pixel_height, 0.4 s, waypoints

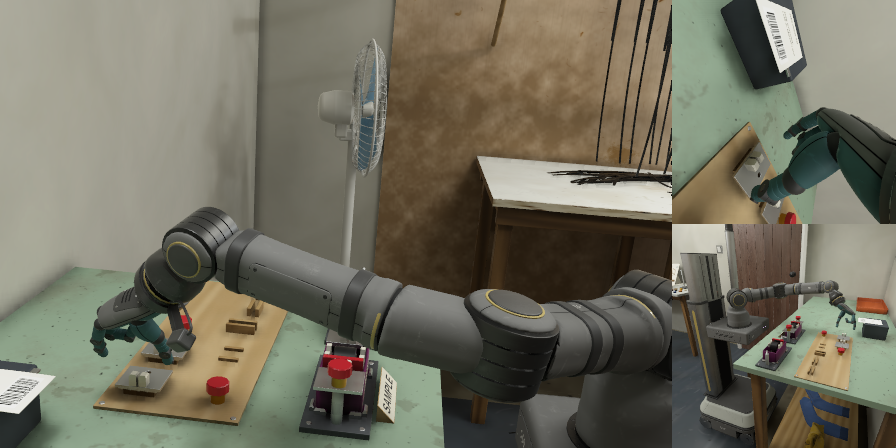R -220 416 765, 5 90 44, -99 0 11, 47, tips 13 -2 105, 12 80 105, 5 37 62. Base. Camera 485, 2 30 96, 100 -6 0

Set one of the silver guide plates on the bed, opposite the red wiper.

R140377023500500500501t500500500i500500500m500500500 B500500500
